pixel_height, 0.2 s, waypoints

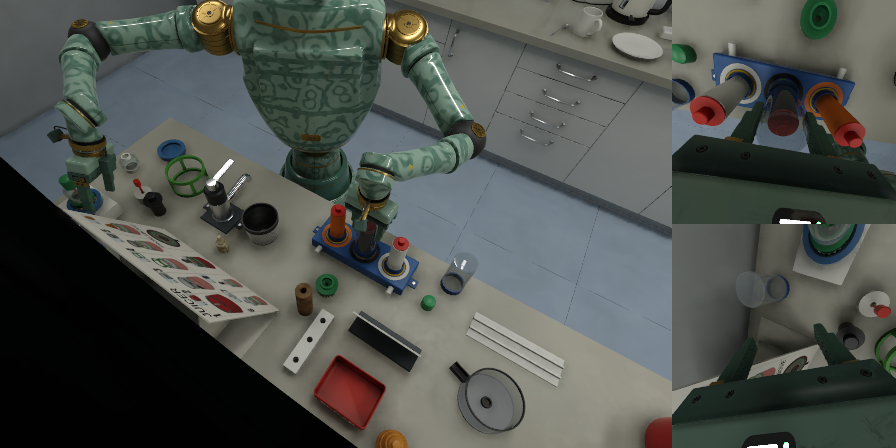R -553 721 567, -17 93 -31, 5 33 94, 80. L 97 759 505, 0 100 0, -82 0 57, 56. Base. Camera 898, 2 82 57, 100 -3 0

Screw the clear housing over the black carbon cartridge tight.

R099194178500500500500 L367227138499553503492 B500500500
